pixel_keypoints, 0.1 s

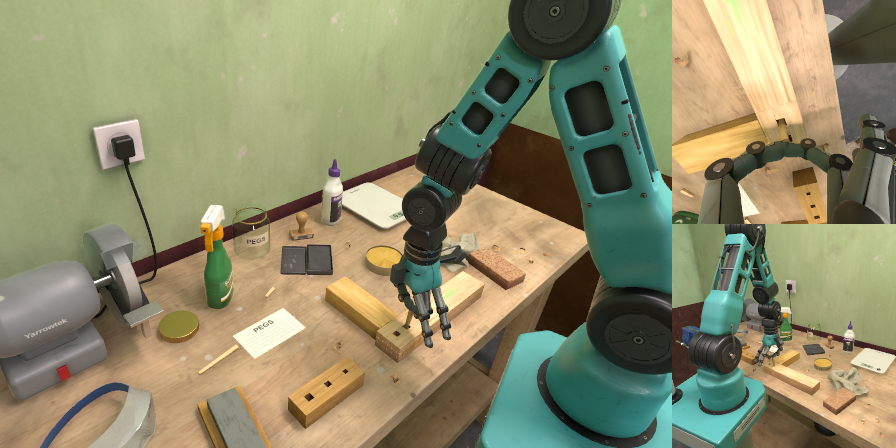R 134 155 831, -6 84 54, 47 50 -72, 0, tips 0 -6 105, 19 76 116, 0 3 106, -19 77 116. Camera 1466, 7 -84 -54

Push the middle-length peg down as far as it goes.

R582560512569632510575643510t500516488i500494503m500474477r500494503
